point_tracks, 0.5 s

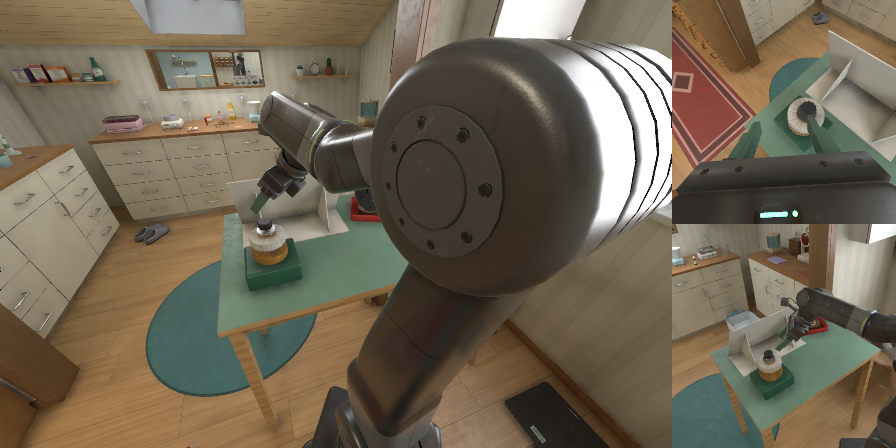R -167 -57 590, -60 49 63, 37 -53 76, 66. Base. Camera 613, 0 -82 -57
0: (289.1, 167.4, 0.514)
1: (253.8, 207.9, 0.558)
2: (275.0, 191.4, 0.623)
base: (0.000, 0.000, 0.000)

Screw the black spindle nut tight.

done
